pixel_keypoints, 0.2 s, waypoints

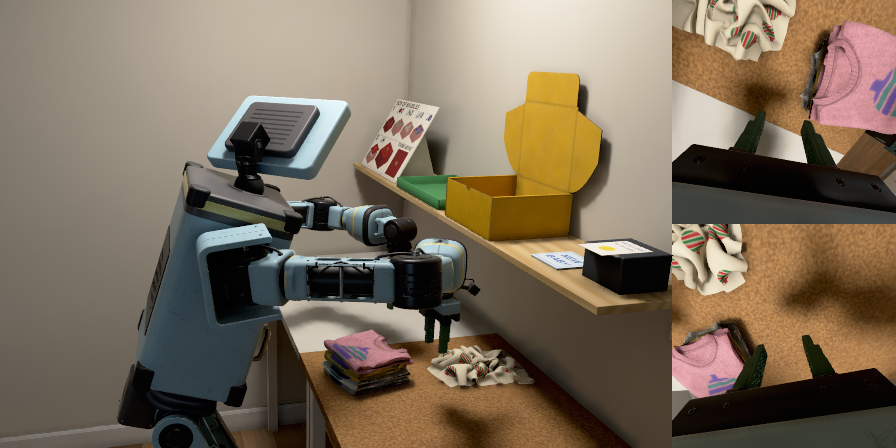R 238 283 1533, -2 97 25, 40 24 -89, 50. L 178 222 1813, 1 98 19, -88 10 -46, 50. Base. Camera 1636, 1 -97 -25

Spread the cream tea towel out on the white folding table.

R602609500591672499609688501 L566558502555621504574617501 B500500500
